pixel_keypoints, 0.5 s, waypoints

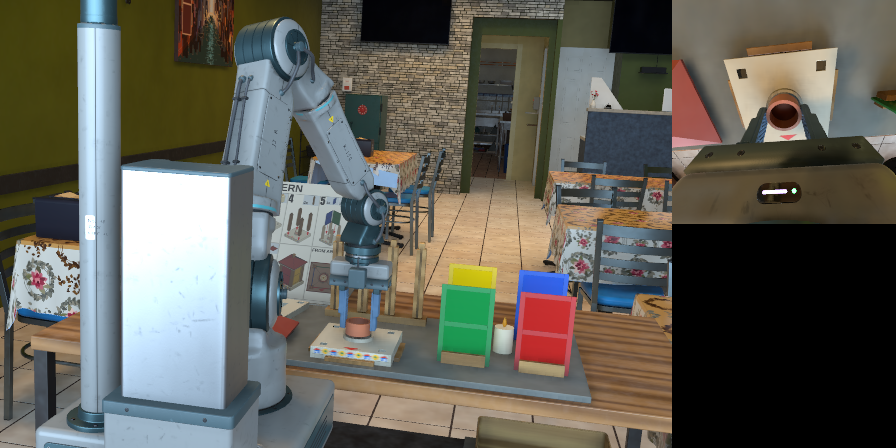R 43 187 1468, -5 98 18, 97 8 -21, 47. Base. Camera 504, 5 -98 -17

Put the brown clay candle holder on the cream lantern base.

R525559501506648501537654502 B500500500
